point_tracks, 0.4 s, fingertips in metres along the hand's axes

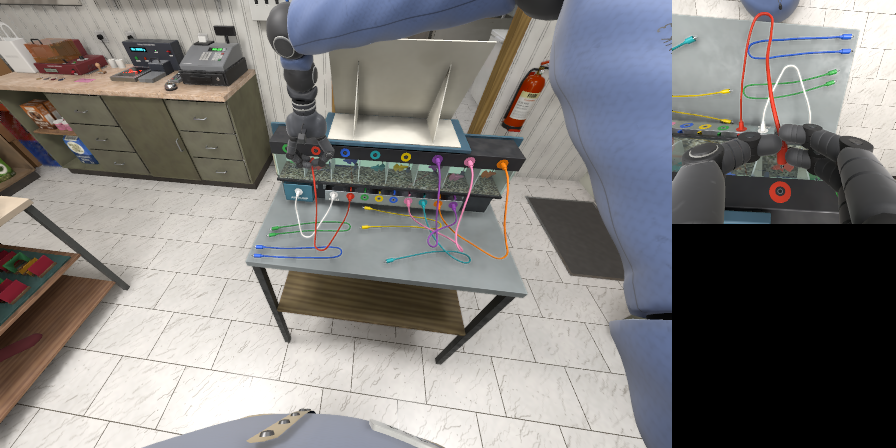R -79 -186 793, 1 62 79, -99 -9 9, 0, tips 0 -14 160, 15 3 160, -15 12 161. Base. Camera 707, 0 -68 -73
0: (305.9, 129.0, 0.699)
1: (313.0, 164.0, 0.792)
2: (306.7, 163.5, 0.794)
3 thumb: (0.000, -0.014, 0.160)
4 index: (0.015, 0.003, 0.160)
5 middle: (-0.015, 0.012, 0.161)
base: (0.000, 0.000, 0.000)

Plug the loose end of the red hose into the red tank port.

0: (306.6, 125.2, 0.722)
1: (313.7, 159.6, 0.816)
2: (307.7, 158.8, 0.819)
3 thumb: (0.000, 0.005, 0.147)
4 index: (0.015, -0.010, 0.151)
5 middle: (-0.015, -0.004, 0.152)
